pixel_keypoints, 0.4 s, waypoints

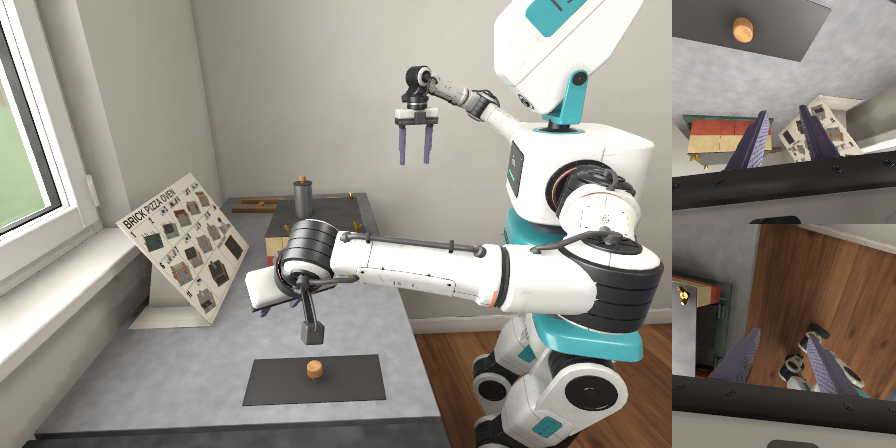R 261 -212 1206, 3 93 38, 99 -7 8, 70. L -104 143 644, -30 43 85, -89 20 -41, 45. Base. Camera 521, -3 -93 -37

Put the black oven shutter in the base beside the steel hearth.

R579349501564405500590403501 L453589501423626502458610501 B436500500
